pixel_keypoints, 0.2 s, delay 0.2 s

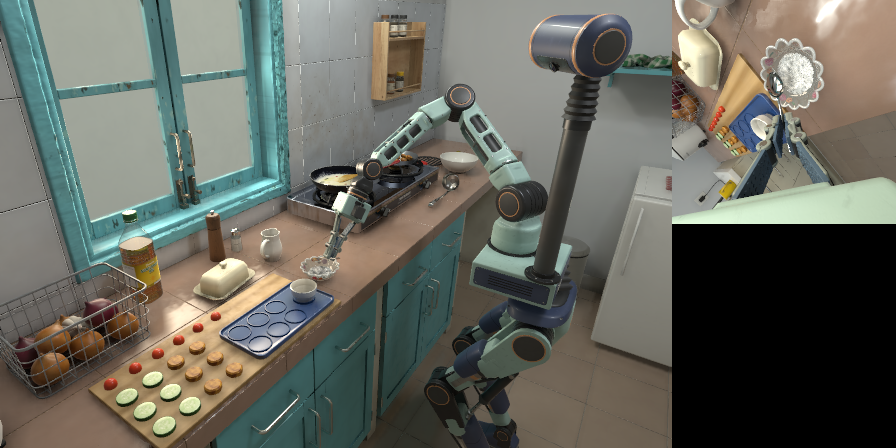R -15 88 1335, -42 91 1, 75 34 57, 6. Base. Camera 750, 0 -91 -42

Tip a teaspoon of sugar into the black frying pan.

R509490501489541493493544488
